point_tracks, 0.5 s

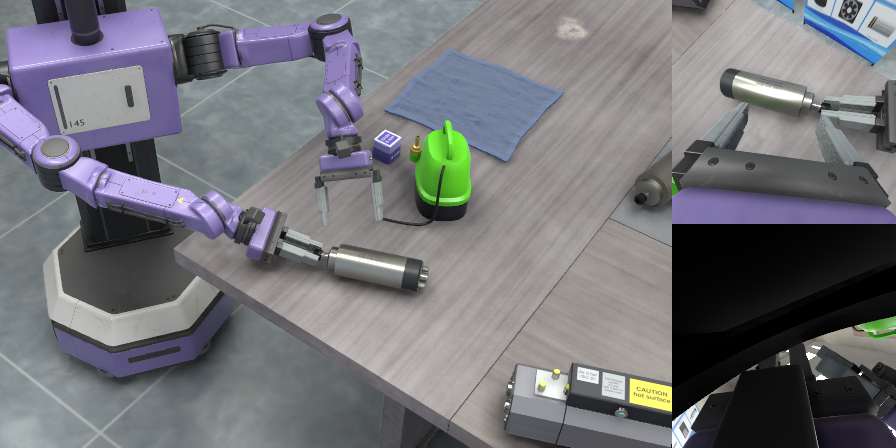R -44 56 1693, 93 35 9, 26 -82 52, 18. L 31 -14 1673, 11 99 10, -97 9 23, 94. Camera 2007, 2 -72 -70
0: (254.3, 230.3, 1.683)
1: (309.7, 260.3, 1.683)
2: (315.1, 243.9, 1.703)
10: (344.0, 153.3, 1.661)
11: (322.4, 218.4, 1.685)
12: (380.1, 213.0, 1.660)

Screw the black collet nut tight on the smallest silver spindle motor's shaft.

0: (253.4, 230.2, 1.683)
1: (307.6, 264.0, 1.679)
2: (315.5, 240.0, 1.708)
10: (343.9, 145.9, 1.665)
11: (332.4, 209.9, 1.685)
12: (369.9, 206.3, 1.671)
